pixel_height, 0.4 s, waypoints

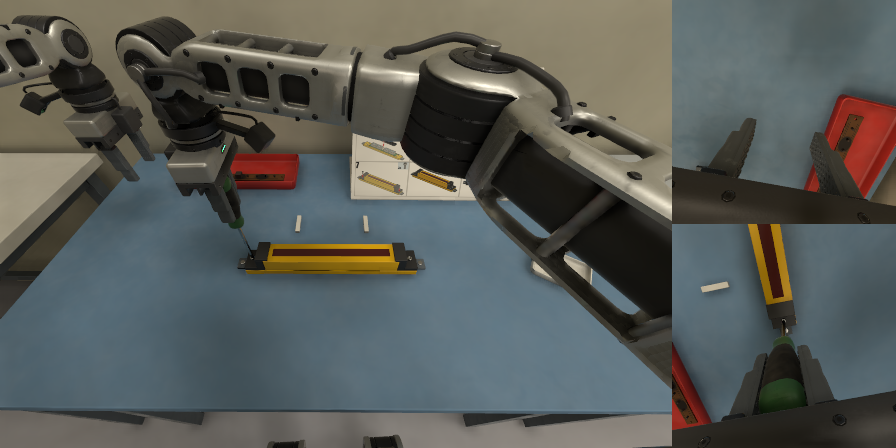R -171 294 296, 0 100 0, 3 0 -100, 29. L -399 313 436, 0 100 1, 0 -1 100, 57. Base. Head -2 49. Camera 465, 0 75 66, 100 0 0

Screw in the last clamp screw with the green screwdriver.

R230206169500608500490 L138164151 B500500500
